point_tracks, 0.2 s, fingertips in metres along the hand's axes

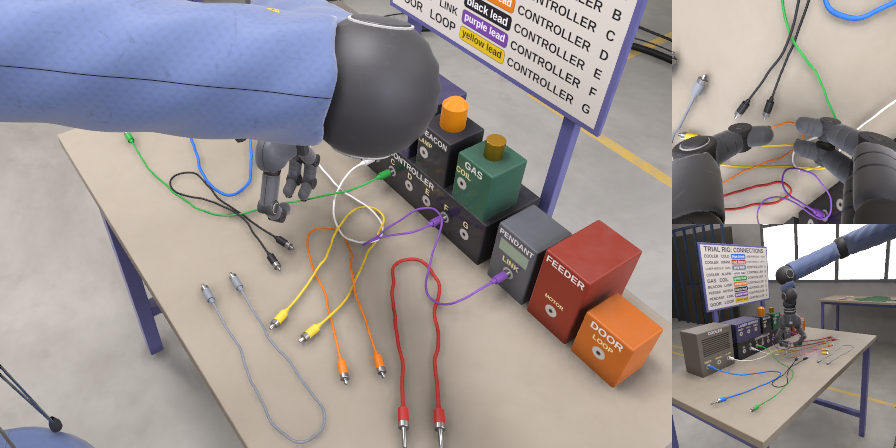R -80 -35 1164, 9 73 68, 40 -65 64, 24, tips 0 -24 159, 15 23 160, -15 23 160. Base. Camera 874, 0 -71 -70
0: (279.9, 148.7, 1.082)
1: (284.4, 211.2, 1.150)
2: (295.5, 195.3, 1.178)
3 thumb: (0.000, -0.024, 0.159)
4 index: (0.015, 0.023, 0.160)
5 middle: (-0.015, 0.023, 0.160)
base: (0.000, 0.000, 0.000)

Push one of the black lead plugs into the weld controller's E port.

0: (268.1, 164.7, 1.088)
1: (270.6, 226.1, 1.155)
2: (285.6, 211.5, 1.182)
5 middle: (-0.015, 0.023, 0.161)
